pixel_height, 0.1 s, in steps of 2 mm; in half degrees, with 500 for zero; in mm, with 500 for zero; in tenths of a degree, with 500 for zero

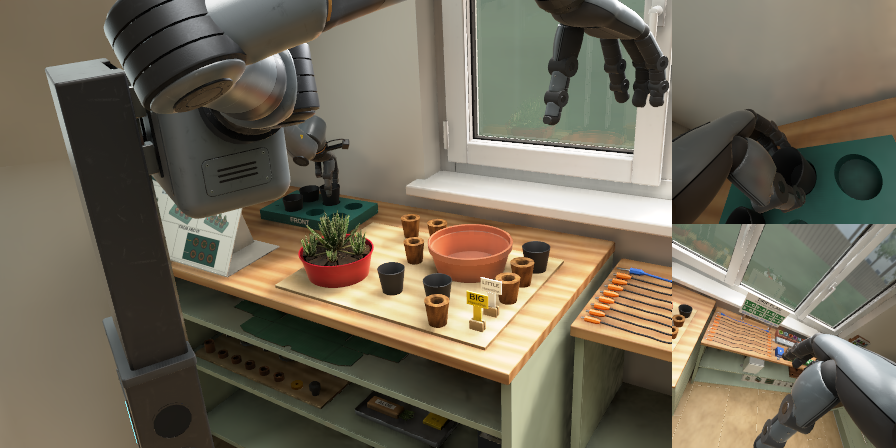R 272 196 745, 0 100 0, 90 0 44, 96, tips 17 -13 122, 29 106 123, 6 107 125, -18 107 121. L -82 640 1798, 0 100 0, -13 -1 -99, 49, tips 17 -10 124, 26 -75 124, 6 -76 125, -13 -42 57. Base. Camera 1520, -4 39 92, 99 10 0

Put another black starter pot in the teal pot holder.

R592102662t500500500i500500500m500500500r500500500 L330190433500500500485t501489499i500505499m500506499r500500500 B500500500
